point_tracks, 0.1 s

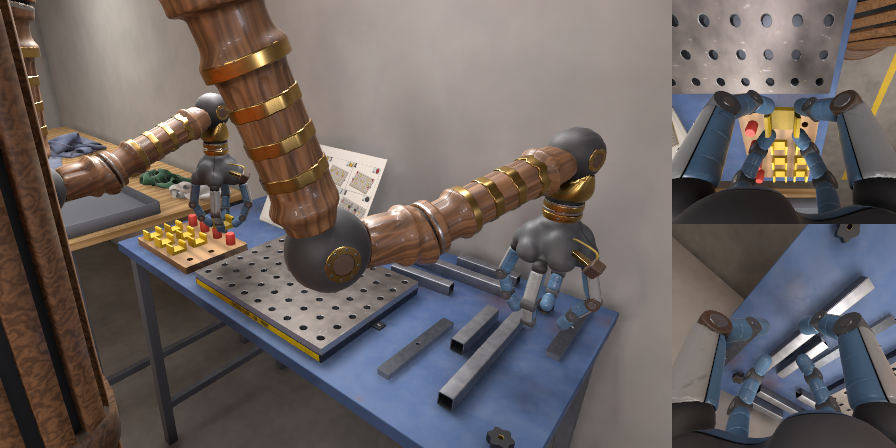R 359 153 790, -1 92 39, -74 -27 61, 59, tips 0 -40 179, 39 0 179, 0 40 179, -40 0 179. L -295 -8 1168, -1 92 40, 5 40 -92, 44, tips 0 32 178, 32 1 178, -2 -32 178, -32 -2 178. Base. Camera 1454, 1 -92 -39
0: (552.3, 248.9, 0.743)
1: (562.1, 319.0, 0.766)
2: (516.1, 301.3, 0.815)
3: (0.000, -0.040, 0.179)
4: (0.039, 0.000, 0.179)
5: (0.000, 0.040, 0.179)
6: (-0.040, 0.000, 0.179)
10: (217.8, 175.8, 1.120)
11: (219.7, 224.8, 1.139)
12: (224.2, 215.2, 1.197)
13: (0.000, 0.032, 0.178)
14: (0.032, 0.001, 0.178)
15: (-0.002, -0.032, 0.178)
16: (-0.032, -0.002, 0.178)
base: (0.000, 0.000, 0.000)

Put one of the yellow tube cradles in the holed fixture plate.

0: (552.1, 249.0, 0.743)
1: (562.1, 319.0, 0.766)
2: (516.0, 301.3, 0.815)
4: (0.040, 0.000, 0.179)
10: (237.7, 176.9, 1.109)
11: (239.9, 225.3, 1.133)
12: (242.6, 217.8, 1.178)
13: (0.000, 0.025, 0.176)
14: (0.024, -0.004, 0.174)
15: (0.002, -0.023, 0.174)
16: (-0.023, 0.004, 0.174)
